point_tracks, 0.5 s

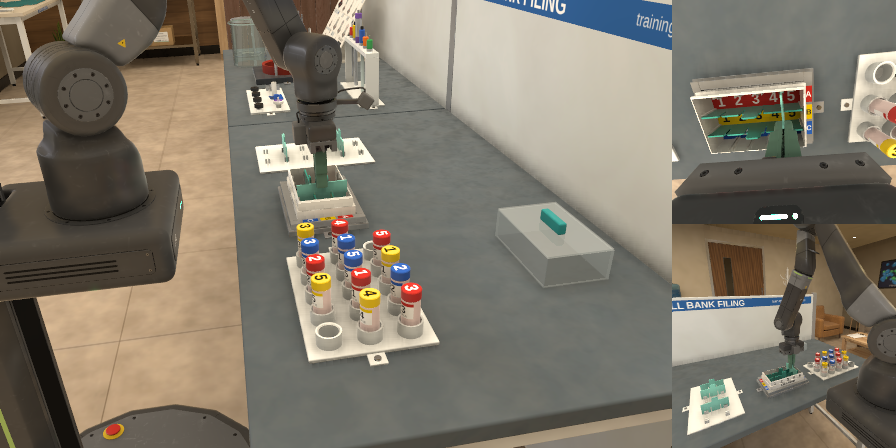R -27 -81 1083, 4 89 46, 18 44 -88, 1. Base. Camera 502, -3 -89 -46
0: (316.5, 116.1, 1.029)
1: (319.3, 176.9, 1.093)
2: (321.1, 181.3, 1.074)
base: (0.000, 0.000, 0.000)

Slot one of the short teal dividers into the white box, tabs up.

0: (318.5, 127.9, 1.039)
1: (320.4, 187.7, 1.102)
2: (322.1, 191.9, 1.085)
